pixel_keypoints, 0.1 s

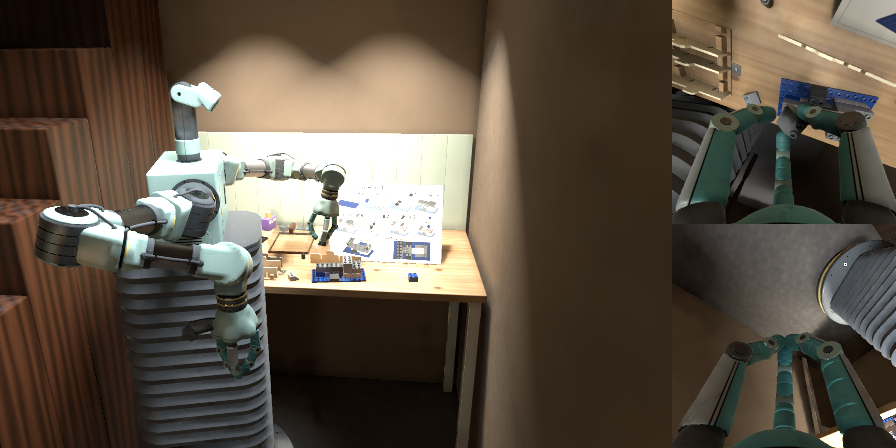R -198 299 1055, 2 94 34, -1 -34 94, 0, tips 0 -7 146, 7 5 146, -6 5 146. L -54 49 1837, -20 94 29, 76 -4 65, 30, tips 0 25 146, 16 -9 145, -21 -14 146. Base. Camera 810, -1 -94 -34

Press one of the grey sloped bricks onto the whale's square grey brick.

R398639500t500503499i496499498m504497498 L505483486501531482496533484t500496498i500500500m504505498 B500500500
